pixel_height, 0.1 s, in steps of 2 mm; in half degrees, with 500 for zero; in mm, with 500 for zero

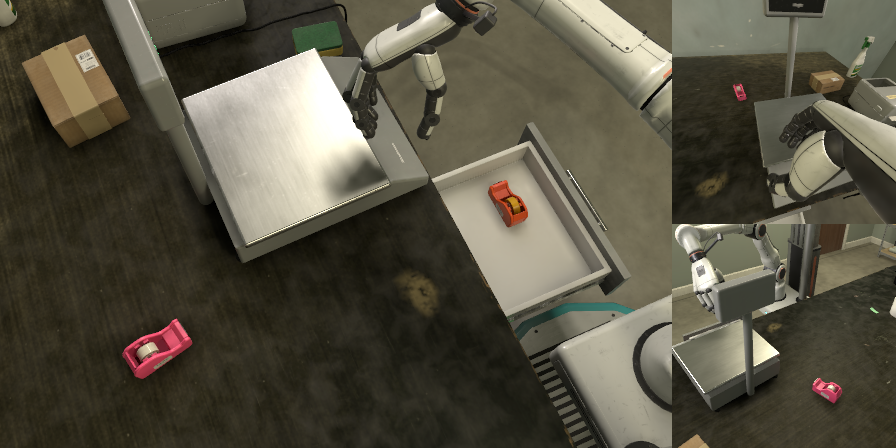R 79 906 566, 2 87 -50, -99 10 13, 64, tips 21 24 176, 29 109 178, 5 109 177, -18 110 173, -39 113 155. Camera 1912, -2 92 40, 100 2 0

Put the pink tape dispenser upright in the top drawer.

R366140505502508498501t500500500m500500500r500500500l500500500
